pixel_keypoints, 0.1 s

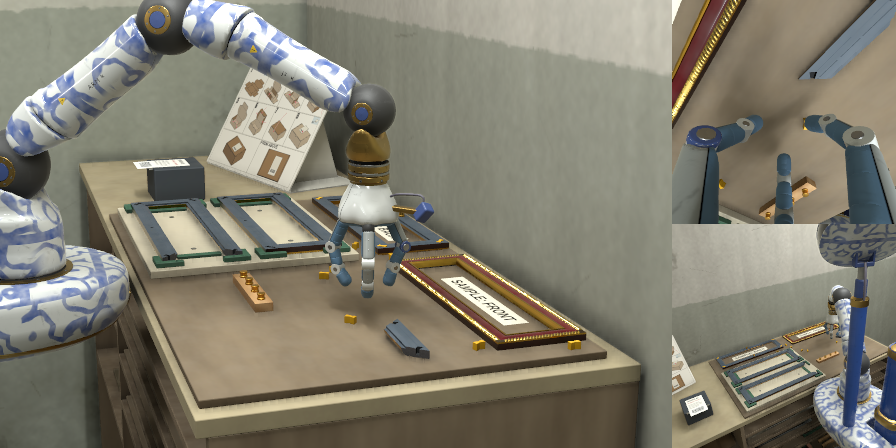R 46 82 1640, 0 97 26, -87 12 -47, 55, tips 0 -36 147, 30 18 147, -30 18 147. Base. Camera 554, 0 -97 -25

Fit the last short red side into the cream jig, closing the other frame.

R546479463568597461523606466t500500500i500500500m499500500 B500500500
